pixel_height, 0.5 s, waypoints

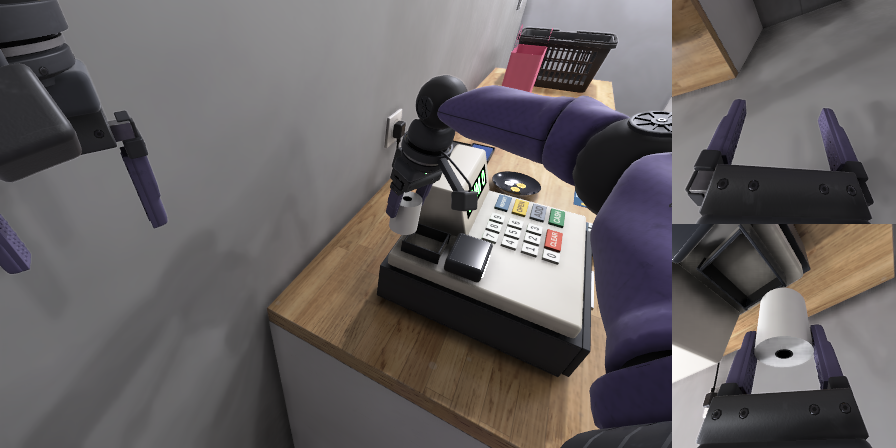R 116 314 454, -10 98 17, -85 0 -53, 47. L -160 134 168, 0 100 0, -83 0 -56, 68. Camera 526, 0 62 79, 100 0 0

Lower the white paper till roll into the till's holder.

R433208205500502500494 L086227391
